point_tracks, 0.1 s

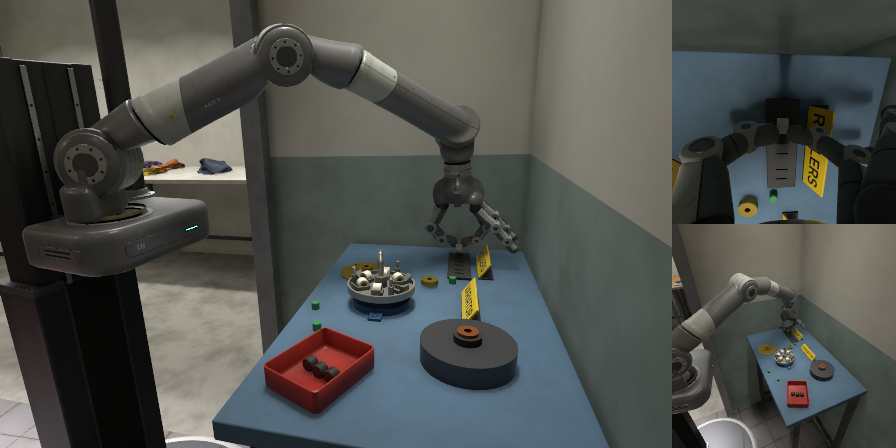R 297 49 1008, 14 92 37, 95 -1 -31, 8, tips 0 -18 158, 30 119 162, 0 13 160, -30 116 164. Base. Camera 361, -4 -96 -26
0: (457.4, 196.3, 0.964)
1: (452.8, 243.5, 1.012)
2: (464.8, 243.5, 1.004)
3: (0.000, -0.018, 0.158)
4: (0.030, 0.119, 0.162)
5: (0.000, 0.013, 0.160)
6: (-0.030, 0.116, 0.164)
base: (0.000, 0.000, 0.000)

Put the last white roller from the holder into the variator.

0: (453.6, 184.6, 0.939)
1: (451.3, 233.3, 0.988)
2: (460.0, 233.6, 0.979)
3: (0.000, -0.013, 0.156)
4: (0.030, 0.111, 0.167)
5: (0.000, 0.007, 0.157)
6: (-0.030, 0.109, 0.169)
